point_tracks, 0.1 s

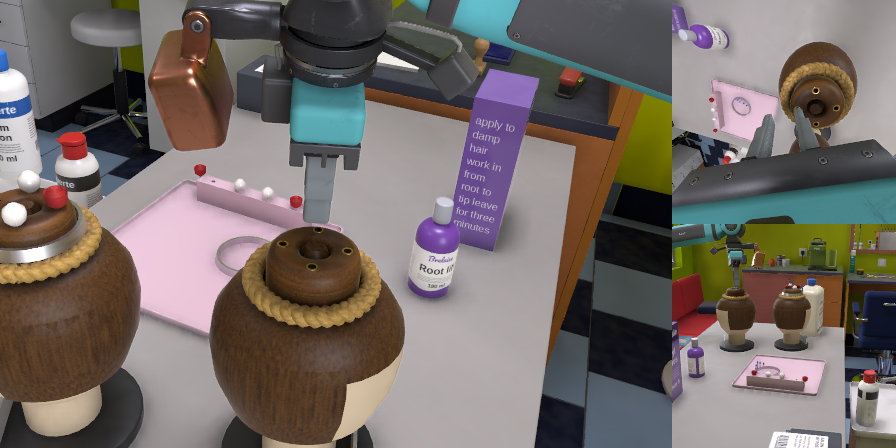R -15 -26 535, -9 69 72, 0 72 -70, 28. Camera 549, 8 -84 -54
0: (328.3, 62.4, 0.449)
1: (316.8, 170.9, 0.552)
2: (315.8, 211.8, 0.518)

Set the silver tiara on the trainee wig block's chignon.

0: (317.3, 27.1, 0.470)
1: (309.0, 140.4, 0.572)
2: (306.3, 176.8, 0.537)
